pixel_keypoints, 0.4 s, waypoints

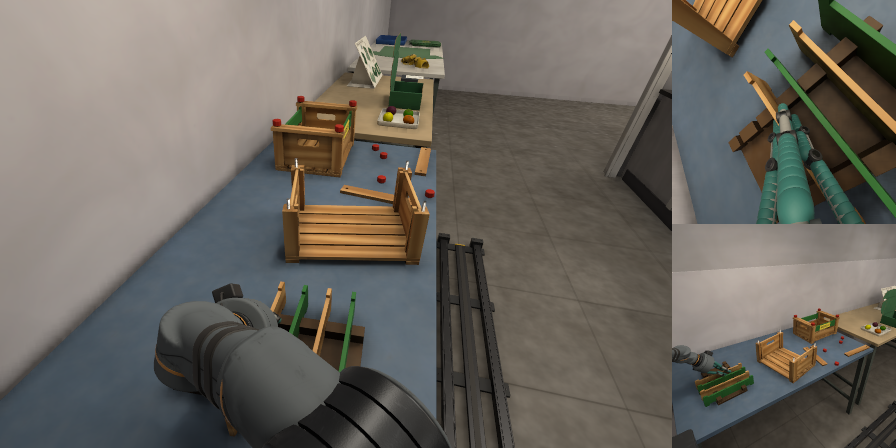R -123 194 665, 8 22 97, 99 12 -11, 14. Base. Camera 1361, 3 -82 -56

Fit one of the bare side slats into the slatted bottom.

R439565407430577413442575427 B500500500
